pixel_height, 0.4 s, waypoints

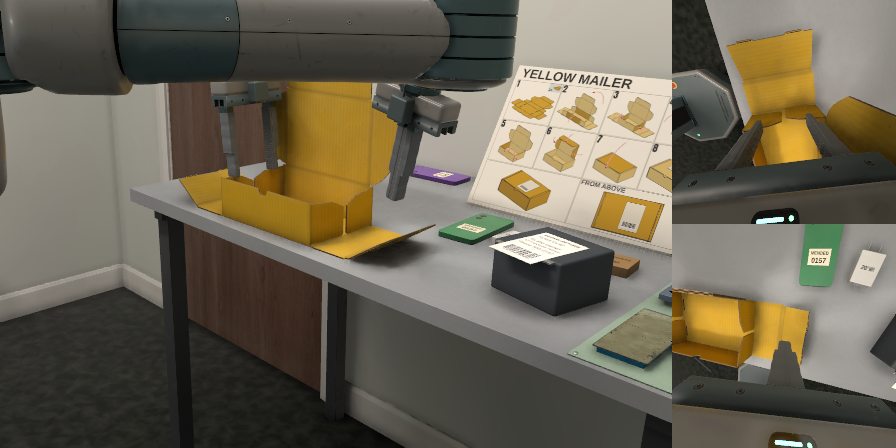R 101 299 1083, -15 98 15, 69 21 -69, 0. L -150 321 1316, 8 99 -7, 70 -1 71, 80. Base. Camera 403, 1 31 95, 100 -2 0

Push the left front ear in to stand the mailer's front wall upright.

R426226061509500509500 L252172070500501501501 B500500500
